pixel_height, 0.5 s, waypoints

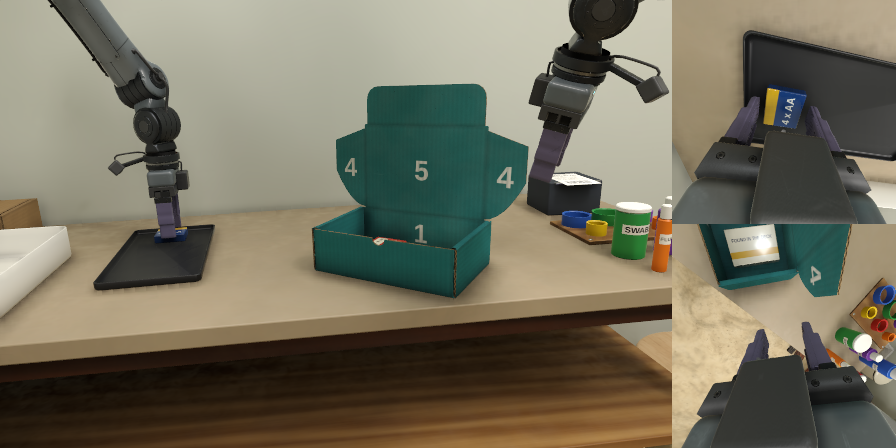R 289 128 715, -11 94 31, 53 -21 82, 50. L -353 286 1027, 0 100 0, 15 0 -99, 67. Base. Camera 317, -1 28 96, 100 4 0

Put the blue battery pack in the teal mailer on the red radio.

R546162188 L170231019500500500478
